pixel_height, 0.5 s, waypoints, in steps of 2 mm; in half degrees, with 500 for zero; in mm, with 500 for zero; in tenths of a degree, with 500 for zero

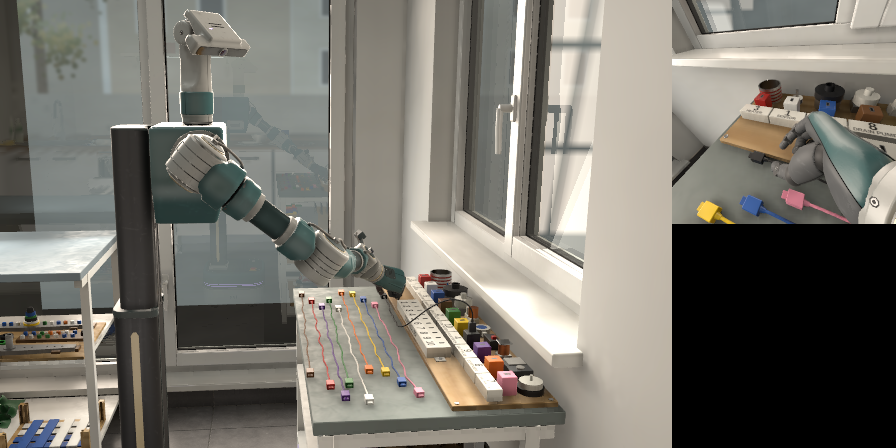R 155 596 1940, -6 75 66, 99 -4 13, 11, tips 15 28 125, 15 65 125, 6 44 74, -10 40 66, -21 39 60. Base. Camera 1434, 0 20 98, 100 -1 0

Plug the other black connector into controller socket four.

R384289415492508469500t500500500i499501500m500500500r500500500l499500500 B500500500
